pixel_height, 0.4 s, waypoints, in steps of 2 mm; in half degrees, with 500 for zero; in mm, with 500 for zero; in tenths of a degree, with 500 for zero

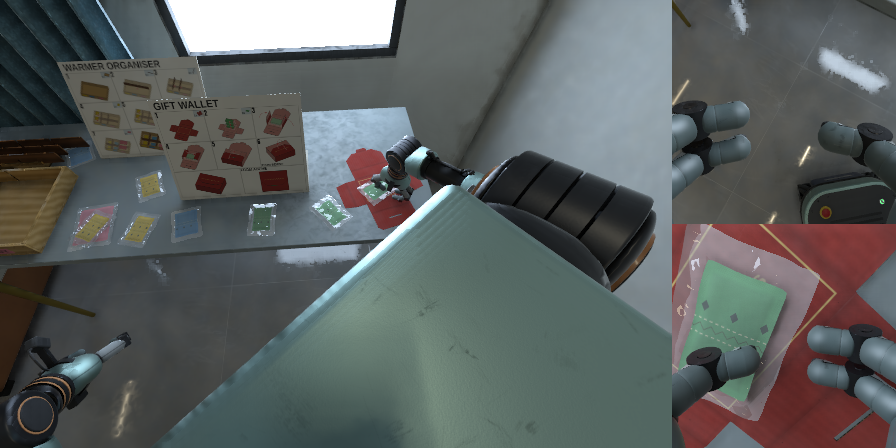R 175 752 555, 2 97 22, 89 9 -45, 28, tips 0 -23 129, 12 22 131, -12 22 131. L -468 614 68, -29 82 49, 86 0 51, 40, tips 0 29 130, 12 -28 131, -12 -28 131. Base. Camera 1548, 0 87 50, 100 0 0

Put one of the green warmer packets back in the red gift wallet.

R390192398500500500513t500495500i500506500m500507499 L100348467500500500501t500500500i500500500m500500500 B500500500
